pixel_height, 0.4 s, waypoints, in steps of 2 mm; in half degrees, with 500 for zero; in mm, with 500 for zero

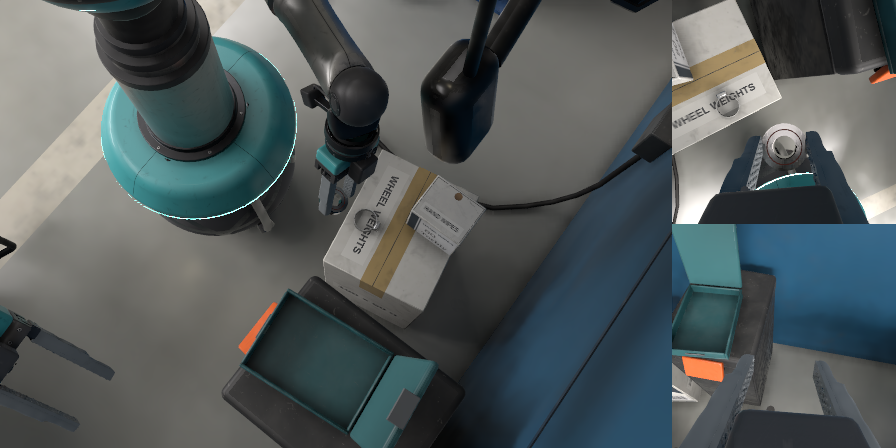R -279 738 -3, 62 68 -39, -53 -1 -85, 52. L 0 924 279, -11 96 -25, -72 -25 -65, 38. Camera 1473, 0 97 25, 100 0 0

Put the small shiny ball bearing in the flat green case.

R084394367 L330287295503484481494
